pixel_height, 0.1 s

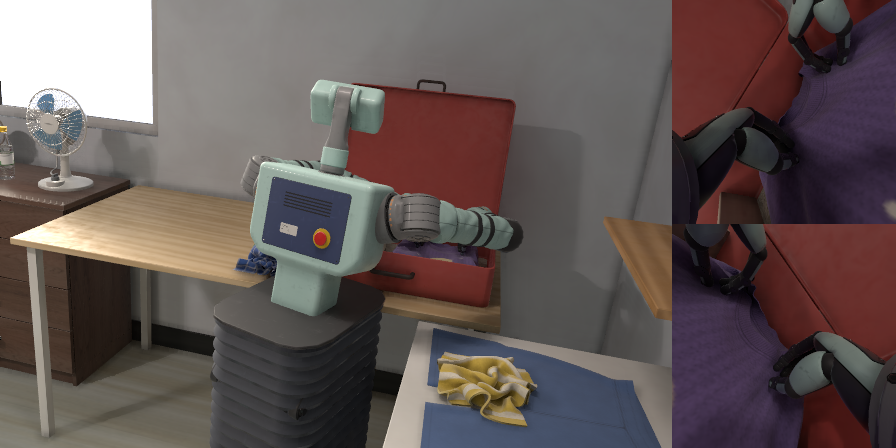R 484 699 1959, 5 98 19, 0 -19 98, 8, tips 13 29 104, 18 50 105, 3 49 106. L 344 698 1996, 5 98 20, -63 19 -75, 7, tips 13 -29 104, 18 -49 105, 3 -49 105. Base. Camera 748, 2 31 95, 100 -8 0

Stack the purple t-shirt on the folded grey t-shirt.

R461248048502500499499t500501500i499499499m500500500 L419241049502500499501t500499500i500500500m500500500 B500500500
